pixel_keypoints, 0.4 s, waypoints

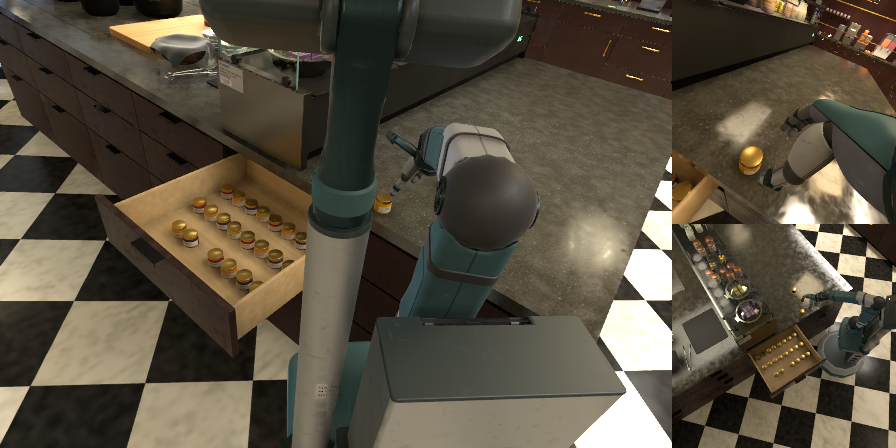R 162 -97 993, -41 54 74, 58 -47 67, 73, tips 15 3 124, 21 90 126, 4 91 125. Camera 830, 10 -77 -63

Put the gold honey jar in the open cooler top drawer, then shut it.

R573420566539477560554455555t500500500i500500500m500499500
